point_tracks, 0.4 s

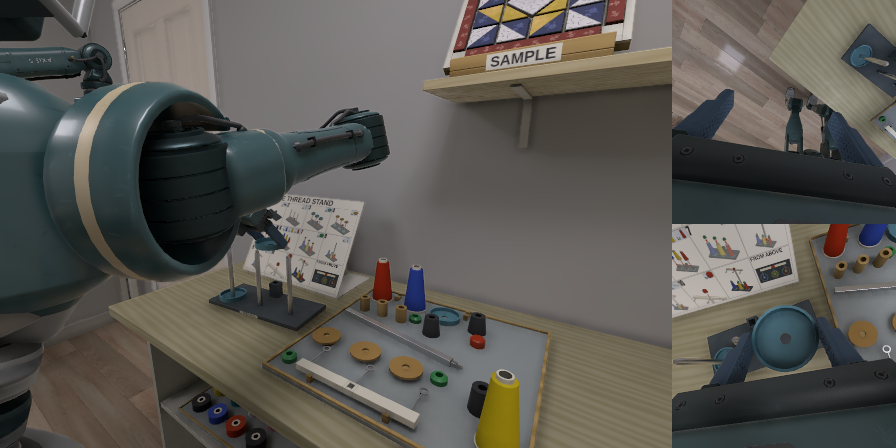R -156 37 766, 42 60 68, 78 14 -61, 73. L -581 -194 828, 1 98 22, 98 3 -19, 110. Base. Camera 1217, -1 -98 -22
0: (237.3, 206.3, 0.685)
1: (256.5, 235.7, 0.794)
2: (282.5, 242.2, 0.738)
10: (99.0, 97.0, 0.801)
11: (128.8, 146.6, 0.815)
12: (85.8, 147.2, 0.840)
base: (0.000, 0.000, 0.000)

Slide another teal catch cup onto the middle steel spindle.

0: (222.0, 214.5, 0.689)
1: (238.9, 242.5, 0.799)
2: (265.7, 248.0, 0.755)
10: (99.2, 97.1, 0.801)
11: (128.9, 146.7, 0.815)
12: (85.9, 147.3, 0.840)
